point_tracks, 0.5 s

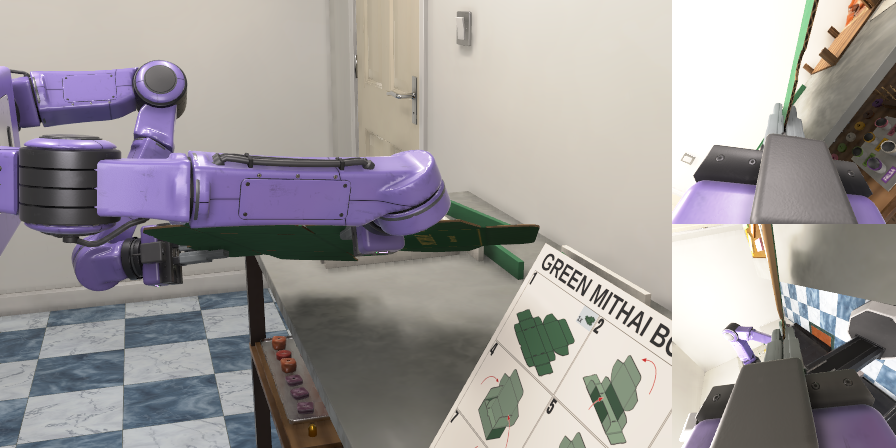R 21 4 1069, -26 18 95, 10 98 -16, 6. L -186 39 1329, 98 -12 -18, 9 98 -16, 7. Base. Camera 539, -3 -96 -27
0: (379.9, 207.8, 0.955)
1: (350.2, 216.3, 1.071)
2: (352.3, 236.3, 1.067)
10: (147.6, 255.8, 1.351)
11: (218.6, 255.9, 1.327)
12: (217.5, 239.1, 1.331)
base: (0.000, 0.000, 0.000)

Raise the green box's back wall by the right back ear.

0: (353.7, 154.4, 0.969)
1: (333.6, 196.0, 1.078)
2: (344.1, 206.7, 1.074)
10: (147.7, 255.9, 1.351)
11: (218.6, 253.3, 1.327)
12: (217.7, 241.0, 1.330)
